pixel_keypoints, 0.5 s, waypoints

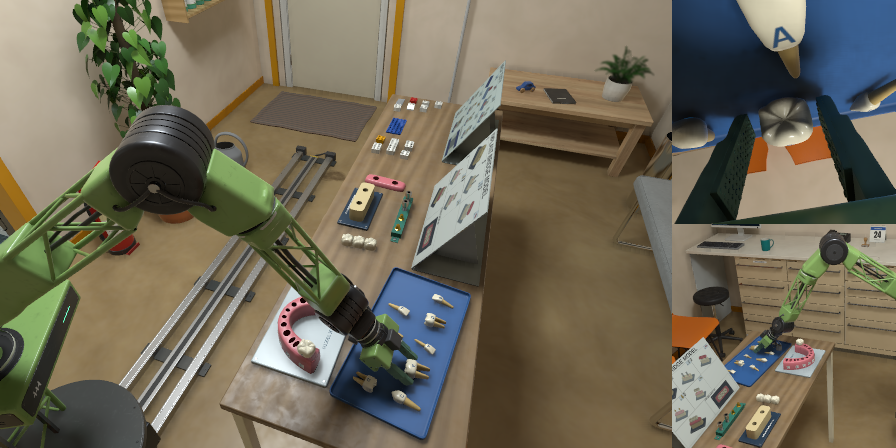R 174 337 957, 67 66 33, 30 -65 70, 52. Base. Camera 913, 0 -74 -68

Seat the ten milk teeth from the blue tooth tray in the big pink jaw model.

R541673502573726517575708487 B500500500
